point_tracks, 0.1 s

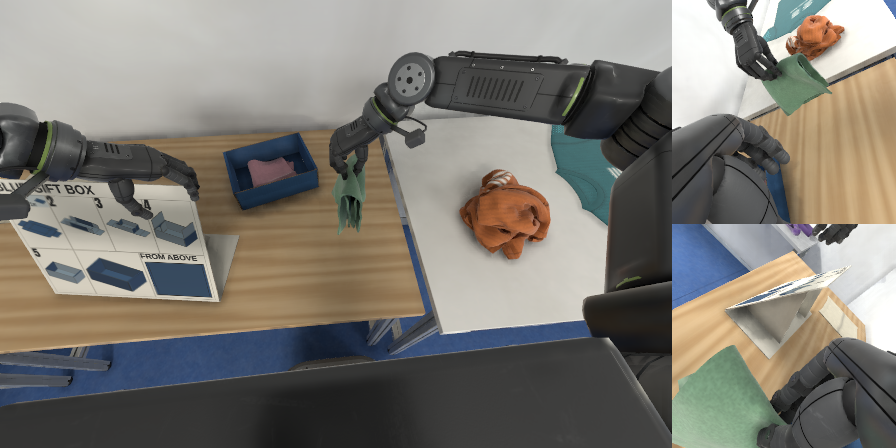R 22 -103 518, -1 54 84, -100 8 -6, 7, tips 12 23 106, 18 43 106, 4 43 106, -10 39 103, -24 40 92. L -254 -32 390, 0 54 84, -83 47 -30, 55, tips 12 -6 104, 18 -74 105, 3 -73 105, -11 -73 102, -23 -75 92. Base. Head -6 57. Camera 643, 0 -54 -84
0: (348.9, 120.2, 0.417)
1: (352.1, 171.8, 0.519)
2: (339.1, 172.6, 0.518)
3: (0.012, 0.023, 0.106)
4: (0.018, 0.043, 0.106)
5: (0.004, 0.043, 0.106)
6: (-0.010, 0.039, 0.103)
7: (-0.024, 0.040, 0.092)
10: (110.1, 138.0, 0.288)
11: (142.7, 213.6, 0.378)
12: (193.3, 191.7, 0.401)
13: (0.012, -0.006, 0.104)
14: (0.018, -0.074, 0.105)
15: (0.003, -0.073, 0.105)
16: (-0.011, -0.073, 0.102)
17: (-0.023, -0.075, 0.092)
base: (0.000, 0.000, 0.000)
head: (-0.101, 1.001)

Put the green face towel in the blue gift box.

0: (349.3, 120.2, 0.417)
1: (350.8, 171.9, 0.519)
2: (341.0, 172.5, 0.518)
3: (0.013, 0.041, 0.101)
4: (0.017, 0.034, 0.103)
5: (0.003, 0.038, 0.104)
6: (-0.010, 0.039, 0.102)
7: (-0.023, 0.040, 0.092)
10: (110.9, 138.0, 0.288)
11: (143.1, 213.6, 0.378)
12: (193.8, 191.6, 0.401)
13: (0.013, -0.006, 0.104)
base: (0.020, 0.011, 0.020)
